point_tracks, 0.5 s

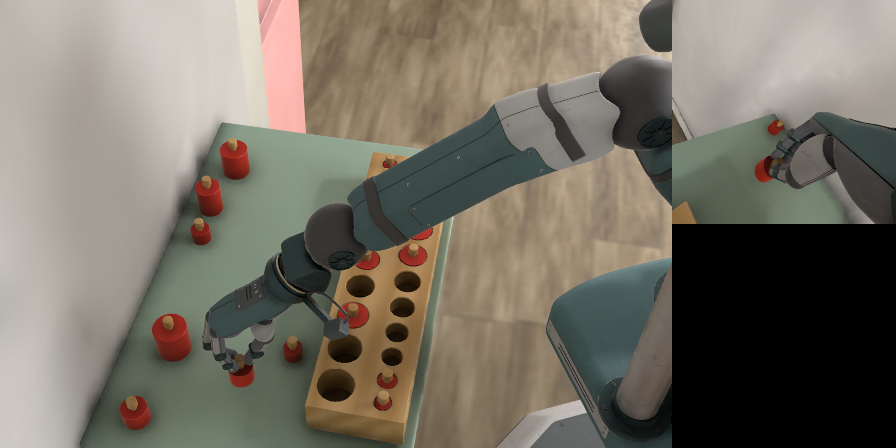R -123 171 1146, -7 67 74, -99 5 -14, 6, tips 15 36 124, 24 56 125, 6 57 125. Base. Camera 1062, -2 -66 -75
0: (238.2, 299.2, 1.057)
1: (249.3, 355.5, 1.147)
2: (229.3, 357.0, 1.144)
3: (0.015, 0.036, 0.124)
4: (0.024, 0.056, 0.125)
5: (0.006, 0.057, 0.125)
base: (0.000, 0.000, 0.000)

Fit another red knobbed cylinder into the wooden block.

0: (327.3, 247.2, 1.063)
1: (329.7, 307.6, 1.152)
2: (314.2, 307.9, 1.150)
3: (0.016, 0.049, 0.120)
4: (0.023, 0.051, 0.123)
5: (0.006, 0.051, 0.123)
